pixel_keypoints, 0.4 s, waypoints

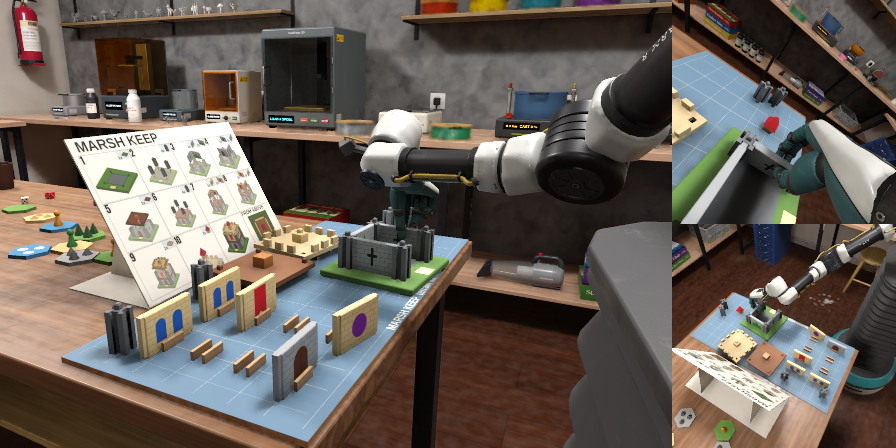R 133 14 991, -2 95 31, 50 -26 83, 7, tips 14 36 124, 23 58 125, 7 58 125, -10 43 56, -22 42 51. Base. Camera 357, 0 -96 -27

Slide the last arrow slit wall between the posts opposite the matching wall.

R571401493563496486572488500t500492500i500508500m500509500r500498504l500498502 B500500500
